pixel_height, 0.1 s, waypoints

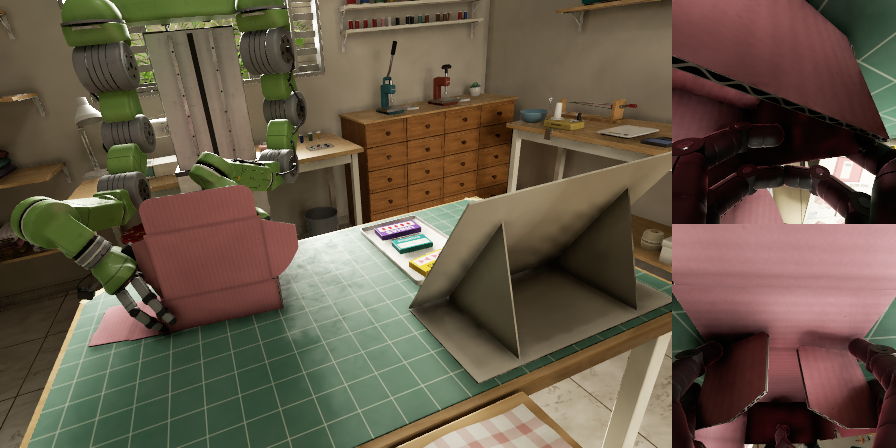R -375 426 631, 55 82 16, -28 0 96, 104, tips 18 -59 146, 18 61 146, -18 81 142, -18 -83 143. L -159 395 676, 52 70 -49, 68 1 74, 11, tips 19 19 132, 18 -8 128, -18 -5 128, -18 6 129. Base. Camera 453, -4 41 91, 100 9 0

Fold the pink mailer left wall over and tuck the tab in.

R170303018500499500499t500501500i500500501m500498501r500507503 L276272045501499500489t500491494i500509497m500508496r500492496 B500500500
